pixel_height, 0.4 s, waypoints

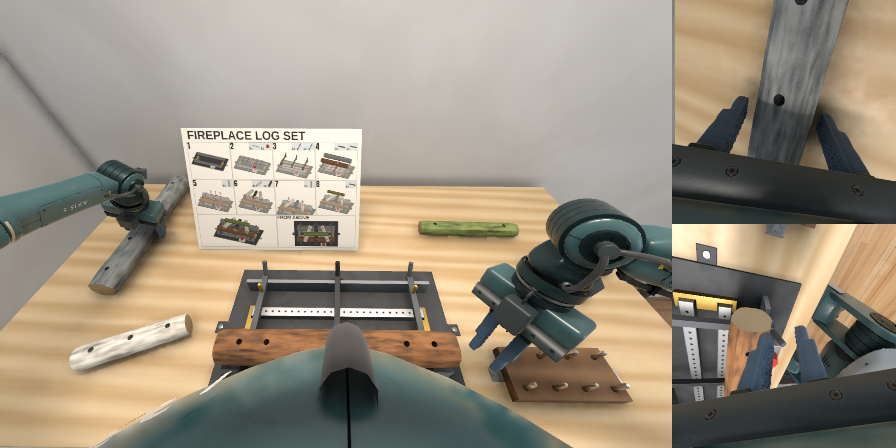R 222 391 121, -21 94 -26, 48 -14 -87, 24. L -514 496 461, -35 92 18, 93 36 -2, 72. Base. Head 2 46. Camera 528, 0 72 70, 100 0 0

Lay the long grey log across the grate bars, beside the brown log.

R550372113511475508500 L144227036500500500461 B500500500
